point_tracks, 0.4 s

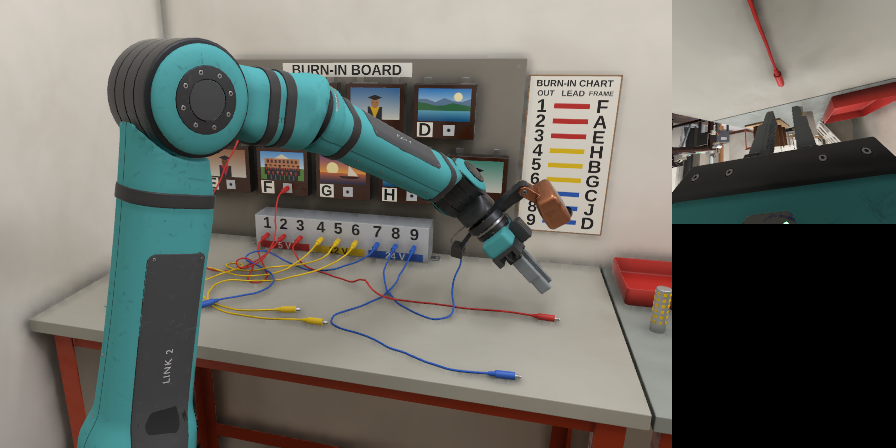R 360 101 997, 67 74 -4, 36 -28 89, 24. Camera 1277, -1 -95 -30
0: (494.3, 230.0, 1.002)
1: (540.9, 285.4, 0.978)
2: (541.8, 276.1, 1.017)

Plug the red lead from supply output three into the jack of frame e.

0: (496.7, 235.6, 1.002)
1: (543.5, 291.0, 0.978)
2: (544.3, 281.5, 1.017)
